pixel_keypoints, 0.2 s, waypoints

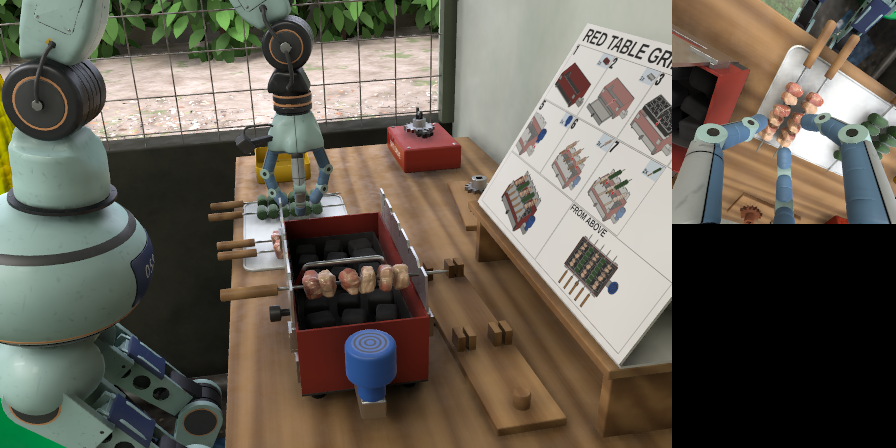R -60 -39 1050, 4 91 41, -11 -40 91, 44, tips 0 -30 147, 26 15 147, -26 15 147. Base. Camera 507, -5 -91 -42

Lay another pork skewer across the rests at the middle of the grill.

R455370543462482538459462540t500500500i500500500m500500500 B500500500
